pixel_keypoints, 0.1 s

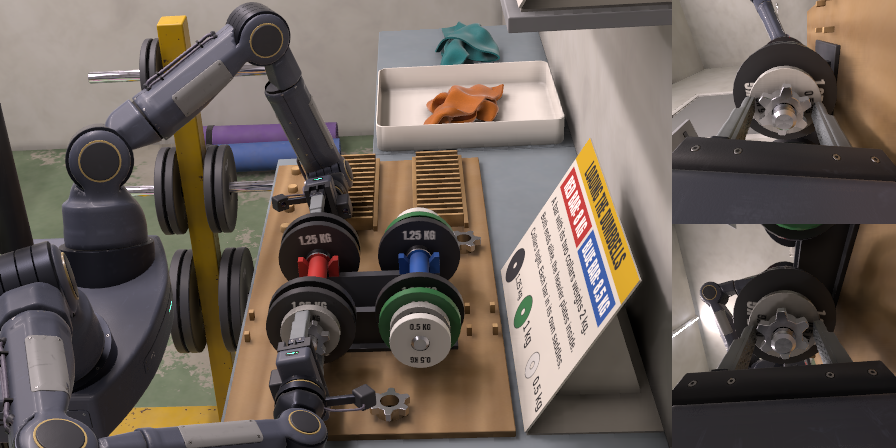R -38 168 1588, 6 -50 87, 25 85 47, 67. L -23 23 1841, -5 49 -87, 24 85 47, 67. Base. Camera 1853, -7 -87 -49

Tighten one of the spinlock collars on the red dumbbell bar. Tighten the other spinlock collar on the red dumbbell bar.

R466749500467645503478698496 L489468500490543497481495503 B500500500
